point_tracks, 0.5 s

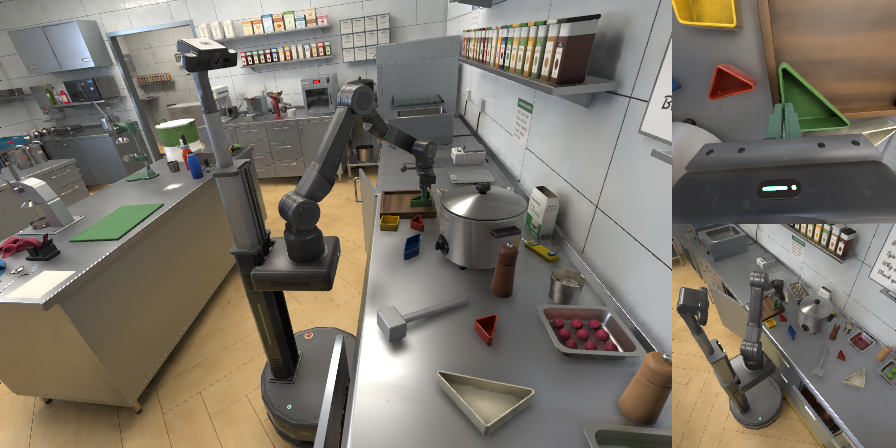R 386 -108 1412, 11 87 48, 16 -49 86, 3. Base. Camera 715, -11 -87 -48
0: (423.6, 172.6, 1.355)
1: (423.3, 199.6, 1.402)
2: (422.9, 197.3, 1.422)
base: (0.000, 0.000, 0.000)

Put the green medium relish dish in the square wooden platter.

0: (423.5, 173.2, 1.353)
1: (423.1, 200.0, 1.402)
2: (422.8, 198.1, 1.419)
